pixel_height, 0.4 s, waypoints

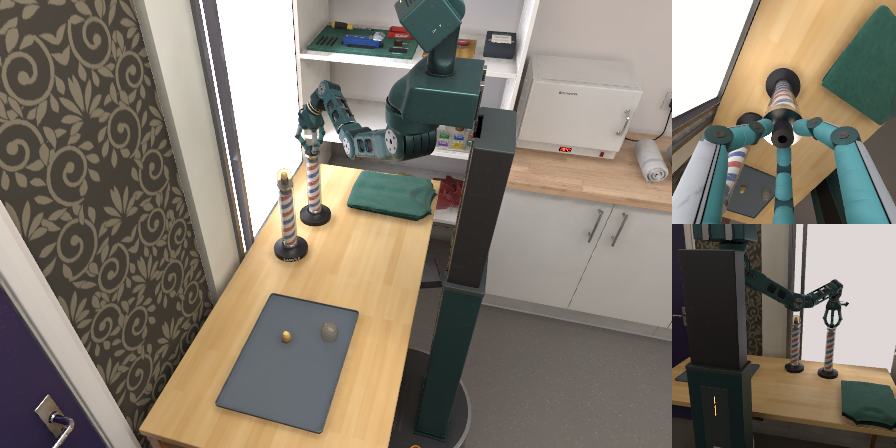R -98 936 1581, 1 100 0, 97 0 -25, 28, tips 0 -23 152, 19 11 152, -19 11 152. Base. Camera 1271, -1 64 77, 100 1 0

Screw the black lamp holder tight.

R311146336500435500497t500503501i498499501m502499501 B500500500
